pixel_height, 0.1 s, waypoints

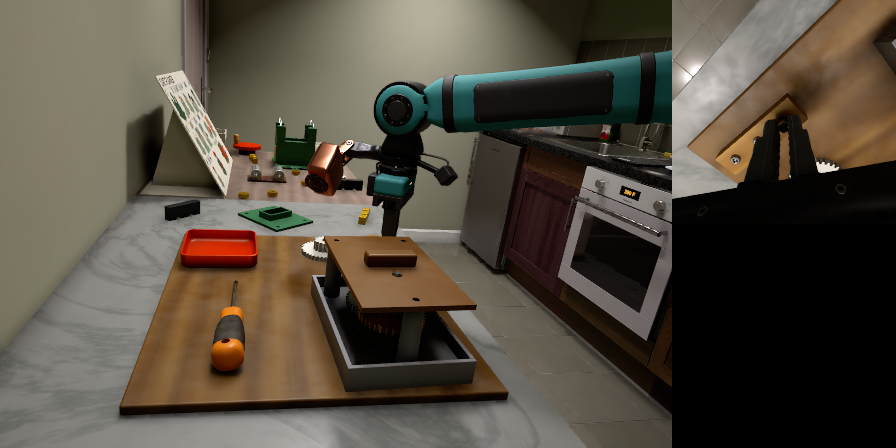R 117 281 766, 0 100 0, -33 0 -94, 10. Camera 334, 3 32 95, 100 -9 0

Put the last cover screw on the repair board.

R386247039500501500490
